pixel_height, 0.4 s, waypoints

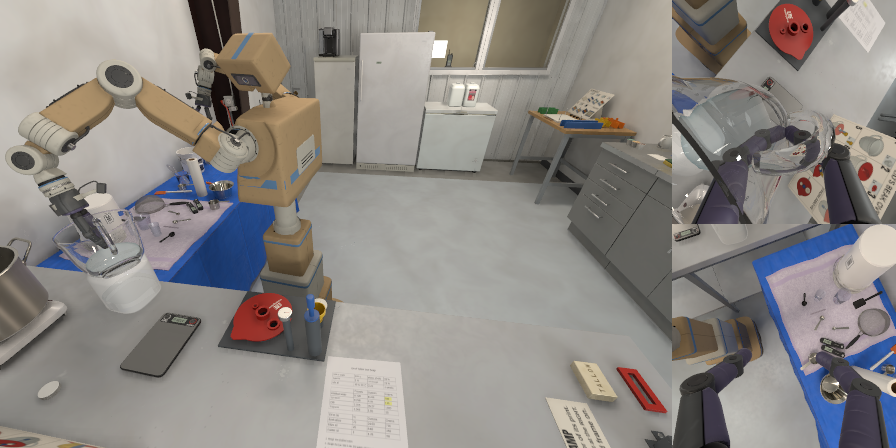R -660 359 1394, -22 92 -32, -83 0 56, 75, tips 0 -46 146, 0 45 147. L -619 446 587, 35 93 -14, 49 -31 -82, 0, tips 0 8 146, 0 -8 146. Base. Camera 807, -1 56 83, 100 1 0

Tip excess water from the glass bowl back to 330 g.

R200126448500500500499t500500500i500500500 L101239366499500498501t500476485i500529482
